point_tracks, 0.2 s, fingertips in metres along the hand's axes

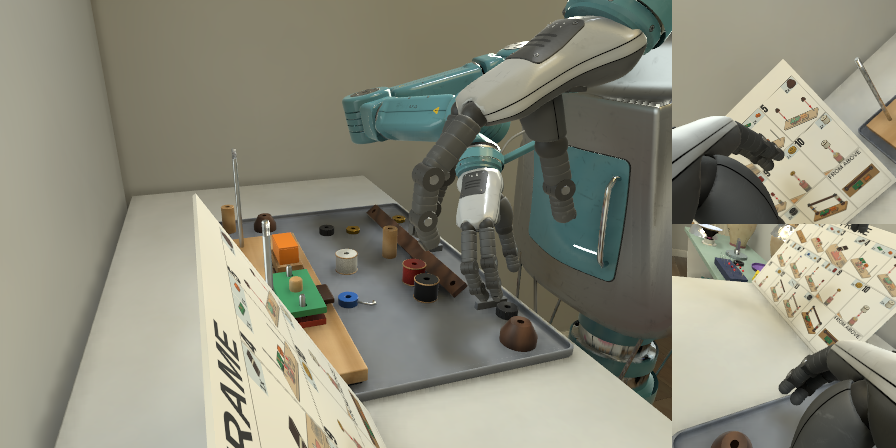R 210 65 617, 31 94 14, -57 30 -76, 75, tips 15 2 124, 21 92 125, 4 91 125. L 118 -6 359, 1 93 37, 96 -11 26, 96, tips 15 12 123, 21 -106 124, 4 -106 125. Base. Camera 384, -1 -93 -37
0: (475.4, 184.5, 0.600)
1: (512.0, 261.1, 0.653)
2: (488.9, 290.0, 0.581)
3 thumb: (0.015, 0.002, 0.124)
4 index: (0.021, 0.092, 0.125)
5 middle: (0.004, 0.091, 0.125)
10: (516.6, 41.1, 0.315)
11: (561.9, 206.9, 0.374)
12: (423.7, 223.7, 0.344)
13 thumb: (0.015, 0.012, 0.123)
14 index: (0.021, -0.106, 0.124)
15 middle: (0.004, -0.106, 0.125)
base: (0.000, 0.000, 0.000)

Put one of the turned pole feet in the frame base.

0: (492.6, 193.5, 0.596)
1: (533.3, 270.7, 0.642)
2: (506.6, 300.0, 0.574)
3 thumb: (0.015, 0.003, 0.124)
4 index: (0.021, 0.091, 0.125)
5 middle: (0.004, 0.092, 0.125)
10: (516.8, 40.6, 0.314)
11: (561.9, 206.6, 0.374)
12: (423.7, 223.3, 0.344)
